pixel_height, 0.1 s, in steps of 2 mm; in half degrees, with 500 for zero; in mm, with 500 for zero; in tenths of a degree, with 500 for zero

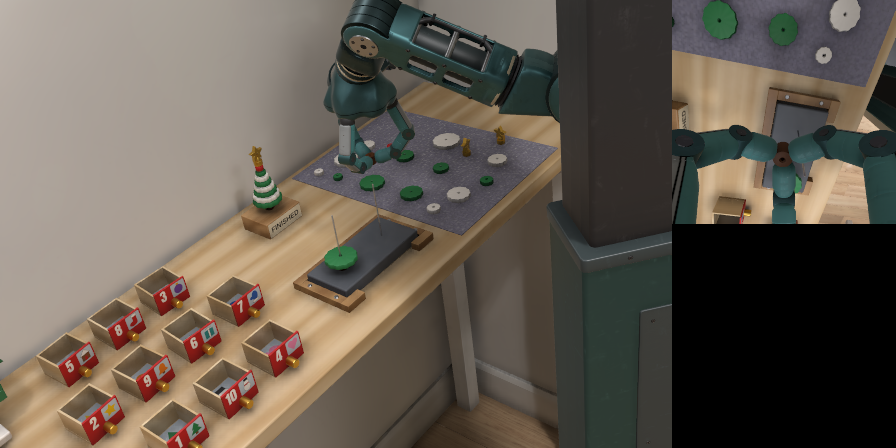R -57 623 1071, 0 100 1, 49 1 -87, 11, tips 0 -15 136, 12 7 135, -11 6 136. Base. Camera 1592, -10 55 83, 99 17 0

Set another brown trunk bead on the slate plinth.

R369171488499493500489t500502498i497498498m503498498 B500500500
